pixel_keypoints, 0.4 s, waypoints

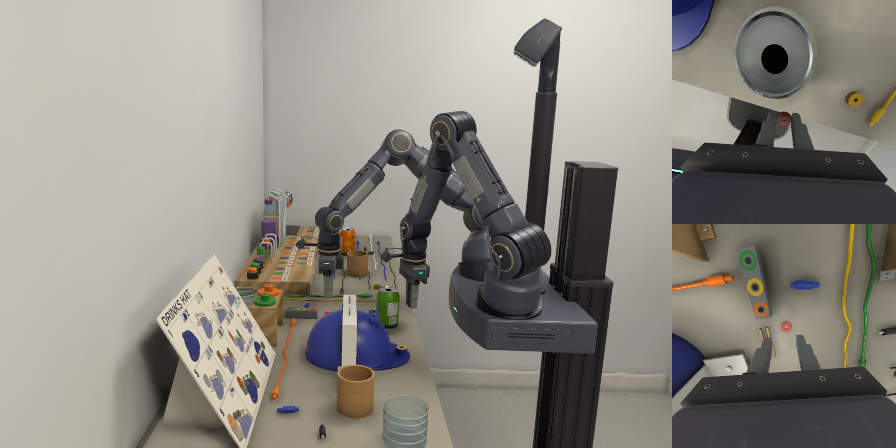R -23 205 1735, -2 98 22, 11 -22 97, 35. L 220 228 1675, -2 98 22, -21 -21 95, 21. Base. Camera 648, 2 -98 -22

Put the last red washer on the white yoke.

R491552507489612509490605504 L576556500573613498576618503 B500500500
